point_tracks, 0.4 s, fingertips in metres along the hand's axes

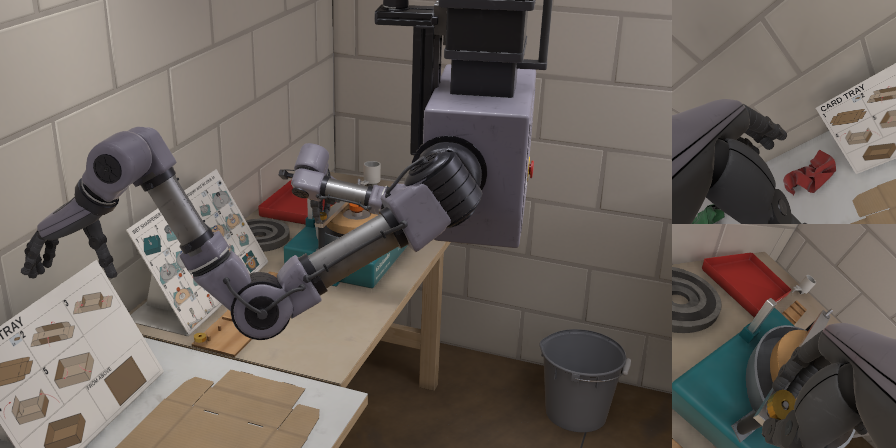R -43 -25 2420, 2 90 43, 26 -41 87, 27, tips 15 25 124, 22 67 125, 5 68 125, -12 43 56, -28 40 51. L -412 69 1439, 1 90 43, 97 9 -22, 96, tips 15 12 123, 26 -105 124, 5 -106 125, -16 -106 122, -40 -102 103. Base. Camera 1202, -1 -90 -43
0: (317.9, 172.1, 2.369)
1: (316.5, 217.4, 2.400)
2: (321.4, 210.2, 2.441)
3 thumb: (0.015, 0.025, 0.124)
4 index: (0.022, 0.067, 0.125)
5 middle: (0.005, 0.068, 0.125)
6 ring: (-0.012, 0.043, 0.056)
7 little: (-0.028, 0.040, 0.051)
10: (65.0, 197.3, 1.387)
11: (109.1, 270.1, 1.426)
12: (42.7, 262.8, 1.451)
13 thumb: (0.015, 0.012, 0.123)
14 index: (0.026, -0.105, 0.124)
15 middle: (0.005, -0.106, 0.125)
16 ring: (-0.016, -0.106, 0.122)
17 little: (-0.040, -0.102, 0.103)
base: (0.000, 0.000, 0.000)

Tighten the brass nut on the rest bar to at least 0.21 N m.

0: (318.2, 172.5, 2.368)
1: (324.5, 217.5, 2.399)
2: (313.6, 210.8, 2.439)
3 thumb: (0.014, 0.022, 0.124)
4 index: (0.022, 0.070, 0.125)
5 middle: (0.005, 0.070, 0.126)
6 ring: (-0.012, 0.041, 0.061)
7 little: (-0.027, 0.038, 0.056)
10: (65.3, 197.4, 1.388)
11: (109.3, 270.2, 1.427)
12: (42.9, 262.9, 1.452)
